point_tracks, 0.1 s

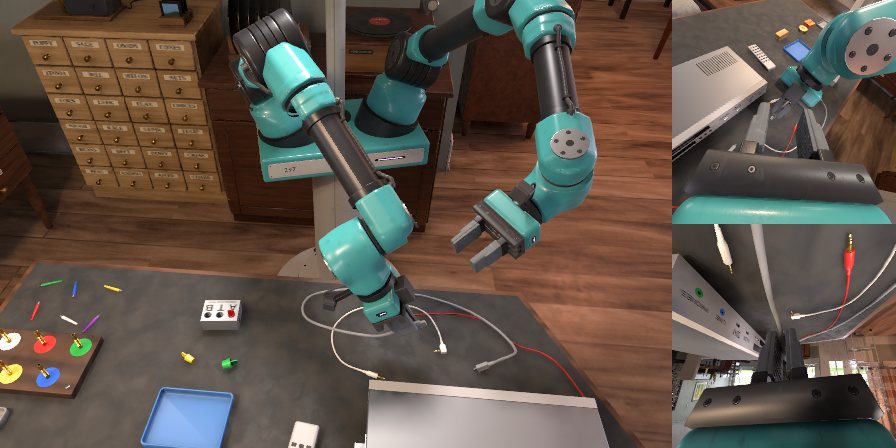R 120 176 863, 52 71 48, 6 -59 80, 9. L 212 45 784, -79 61 -2, -51 -65 57, 35. Camera 805, -1 -73 -68
0: (370.3, 278.8, 0.805)
1: (404.1, 329.7, 0.851)
2: (403.2, 317.2, 0.874)
10: (527.1, 205.5, 0.787)
11: (456.7, 239.9, 0.800)
12: (479.7, 263.4, 0.769)

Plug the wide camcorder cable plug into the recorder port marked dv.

0: (370.2, 278.8, 0.805)
1: (403.9, 327.7, 0.855)
2: (403.3, 319.1, 0.871)
10: (525.7, 231.6, 0.788)
11: (453.3, 260.6, 0.809)
12: (470.0, 282.4, 0.776)
